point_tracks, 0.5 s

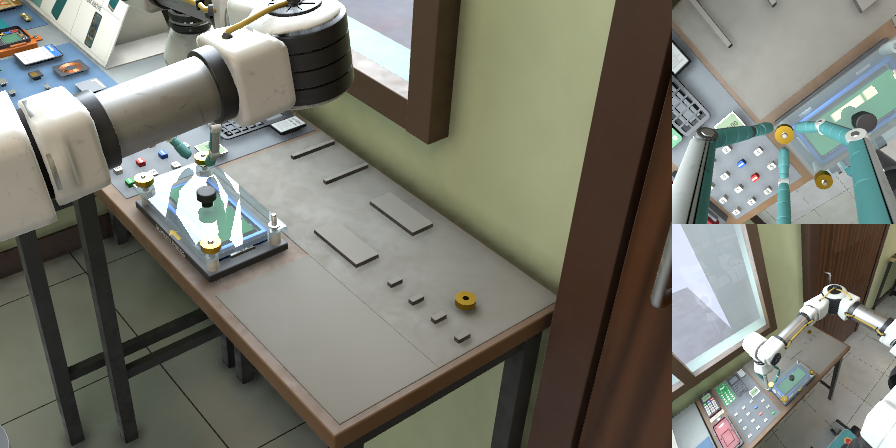R -201 -110 1364, -1 81 59, -53 50 -69, 35, tips 0 -23 199, 21 12 200, -21 12 200. Base. Camera 782, 1 -81 -59
0: (195.5, 78.8, 1.293)
1: (213.3, 142.3, 1.383)
2: (190.6, 158.4, 1.346)
3: (0.000, -0.023, 0.199)
4: (0.021, 0.012, 0.200)
5: (-0.021, 0.012, 0.200)
base: (0.000, 0.000, 0.000)

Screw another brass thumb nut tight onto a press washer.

0: (195.2, 78.6, 1.293)
1: (197.8, 144.7, 1.377)
2: (206.6, 155.5, 1.352)
3: (0.000, -0.015, 0.198)
4: (0.013, 0.007, 0.198)
5: (-0.012, 0.007, 0.198)
